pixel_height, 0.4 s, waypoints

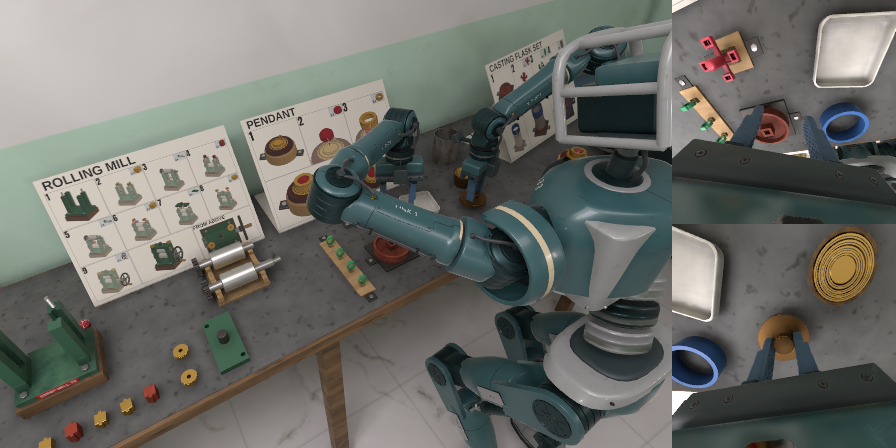R 333 708 891, 0 100 1, 67 0 74, 27. L 115 663 803, -1 98 -18, 100 1 0, 56. Base. Camera 748, -4 67 74, 100 6 0

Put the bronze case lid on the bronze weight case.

R474170089500435500473 L396203085 B500500500
